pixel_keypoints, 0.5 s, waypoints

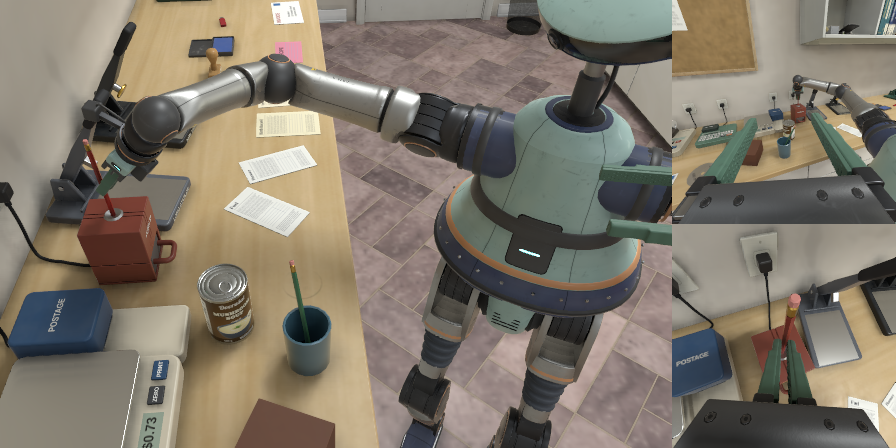R -403 -67 982, -61 38 70, 36 -65 67, 8. L 314 -27 630, -97 -11 21, 22 -71 67, 80. Camera 847, 0 -72 -69

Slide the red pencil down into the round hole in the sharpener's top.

R297403510269455512277444507
